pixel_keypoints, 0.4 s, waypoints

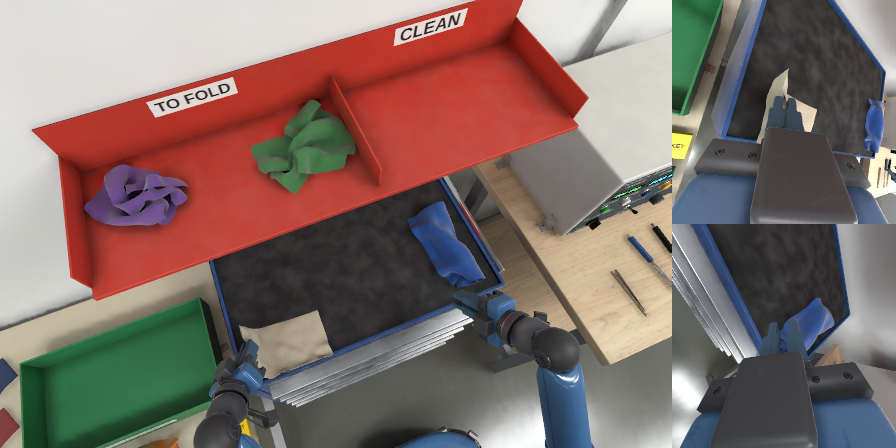R 276 167 887, -46 -23 86, -11 -95 -31, 13. L -186 268 864, 3 -36 93, 78 -58 -25, 6. Base. Camera 991, -2 -44 -90

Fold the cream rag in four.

R668647500623621500623601500 L423732500429674506422681499 B500500500
